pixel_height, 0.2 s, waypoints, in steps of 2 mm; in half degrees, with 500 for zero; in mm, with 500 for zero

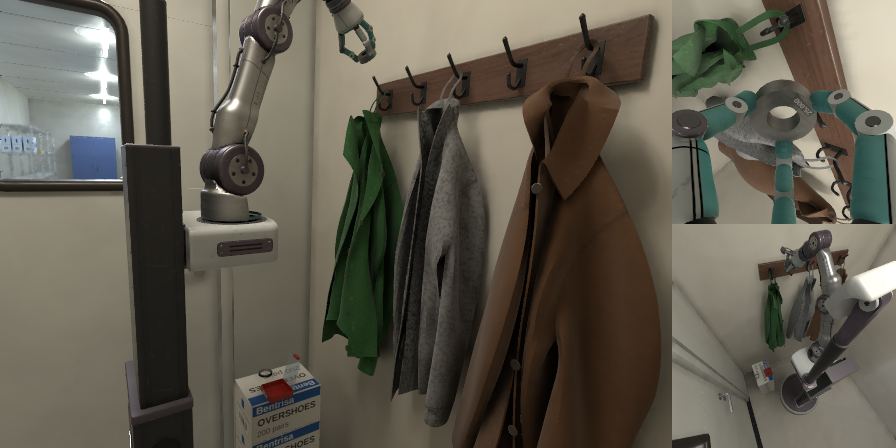R 70 -293 1038, 55 68 49, 83 -36 -43, 42, tips 0 -28 122, 24 14 122, -23 13 122. Camera 1349, 1 16 99, 100 -3 0

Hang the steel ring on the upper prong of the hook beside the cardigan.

R377043826504514494486t500525489i462484475m537484475
